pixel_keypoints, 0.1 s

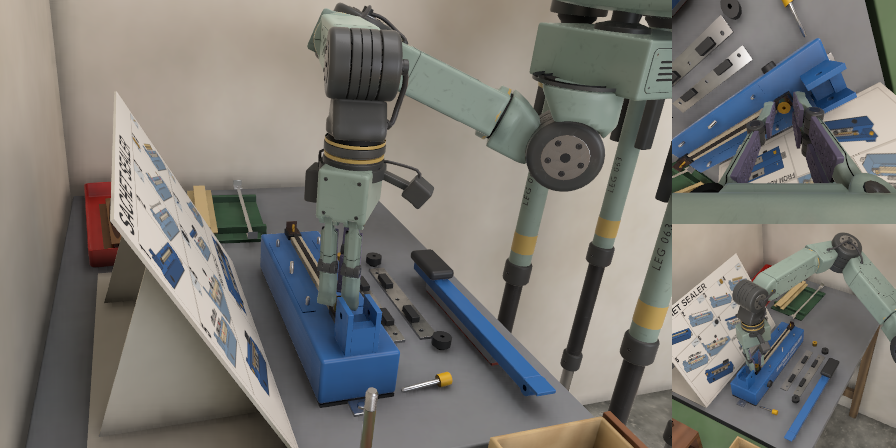R 8 69 691, -7 91 40, -26 37 -89, 22. Base. Camera 1201, 7 -91 -40

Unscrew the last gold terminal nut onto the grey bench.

R513443502517582495492598508
